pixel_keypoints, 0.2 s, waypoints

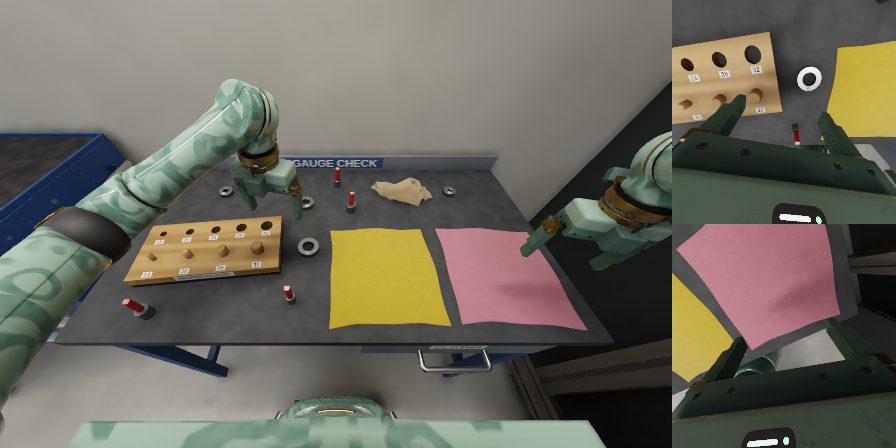R 431 61 427, 1 65 76, 97 19 -17, 110. L -135 -33 498, -1 65 76, 97 20 -16, 100. Base. Head 0 50. Camera 1346, 0 -64 -77

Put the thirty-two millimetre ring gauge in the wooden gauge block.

R785482499687536497763558502 L443427559476496550431482547 B500500500 E496502
